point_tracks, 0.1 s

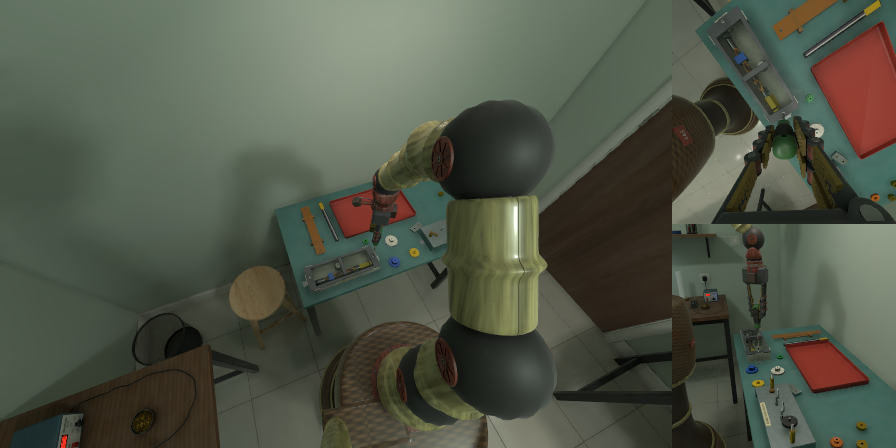R 144 35 914, 1 55 83, 16 -82 55, 31. Base. Camera 1745, 0 -55 -83
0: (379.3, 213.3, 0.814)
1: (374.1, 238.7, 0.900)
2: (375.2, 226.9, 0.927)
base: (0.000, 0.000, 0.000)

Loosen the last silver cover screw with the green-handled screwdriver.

0: (379.2, 214.5, 0.814)
1: (374.9, 235.9, 0.909)
2: (374.1, 231.2, 0.920)
